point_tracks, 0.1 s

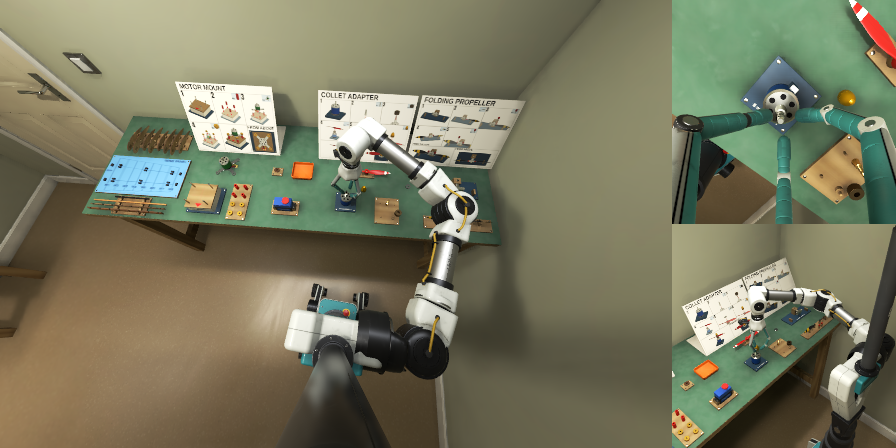R 51 -138 944, 1 34 94, 99 -13 4, 28, tips 0 -21 199, 18 10 200, -17 10 199. Base. Camera 943, 0 -36 -93
0: (348.6, 174.9, 0.831)
1: (341.6, 191.0, 0.943)
2: (352.8, 189.7, 0.945)
3: (0.000, -0.021, 0.199)
4: (0.018, 0.010, 0.200)
5: (-0.017, 0.010, 0.199)
base: (0.000, 0.000, 0.000)

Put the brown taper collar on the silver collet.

0: (360.6, 177.6, 0.800)
1: (350.3, 191.5, 0.916)
2: (365.5, 190.5, 0.916)
3: (0.000, -0.027, 0.199)
4: (0.024, 0.014, 0.200)
5: (-0.024, 0.014, 0.199)
